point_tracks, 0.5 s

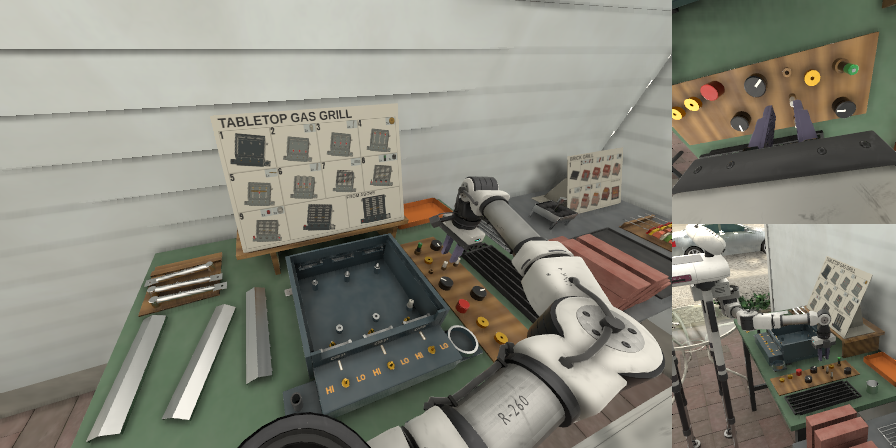R 349 93 688, 0 79 61, -31 -58 75, 26. Base. Head -19 38. Camera 1441, 0 -79 -62
0: (462.5, 222.4, 0.614)
1: (454.1, 258.6, 0.670)
2: (443.6, 248.3, 0.705)
base: (0.000, 0.000, 0.000)
head: (-0.325, 0.664)

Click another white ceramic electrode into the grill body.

0: (463.5, 222.7, 0.632)
1: (455.7, 257.9, 0.688)
2: (445.4, 247.9, 0.723)
